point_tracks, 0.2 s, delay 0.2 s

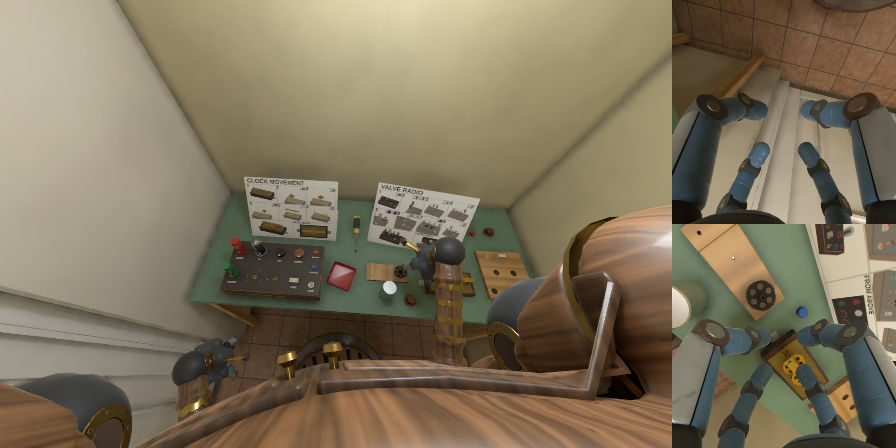R 333 161 872, 11 31 95, 98 -18 -6, 50, tips 0 -35 179, 35 0 179, 0 35 179, -34 0 179. L -418 489 823, -18 43 88, 78 61 -14, 59, tips 0 40 179, 39 0 179, 0 -39 179, -39 0 179. Base. Camera 991, 0 -54 -84
0: (430.1, 259.9, 0.759)
1: (412.2, 266.1, 0.874)
2: (430.4, 263.1, 0.870)
3: (0.000, -0.035, 0.179)
4: (0.035, 0.000, 0.179)
5: (0.000, 0.035, 0.179)
6: (-0.034, 0.000, 0.179)
10: (210.2, 360.7, 0.717)
11: (228.1, 364.8, 0.817)
12: (212.6, 349.7, 0.828)
13: (0.000, 0.040, 0.179)
14: (0.039, 0.000, 0.179)
15: (0.000, -0.039, 0.179)
16: (-0.039, 0.000, 0.179)
base: (0.000, 0.000, 0.000)

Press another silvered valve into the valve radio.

0: (453.1, 265.1, 0.763)
1: (433.2, 269.1, 0.881)
2: (452.4, 269.0, 0.870)
4: (0.035, 0.000, 0.178)
5: (0.000, 0.035, 0.178)
10: (210.3, 360.7, 0.717)
11: (228.2, 364.8, 0.817)
12: (212.6, 349.7, 0.828)
14: (0.040, 0.000, 0.179)
15: (0.000, -0.040, 0.179)
16: (-0.040, 0.000, 0.179)
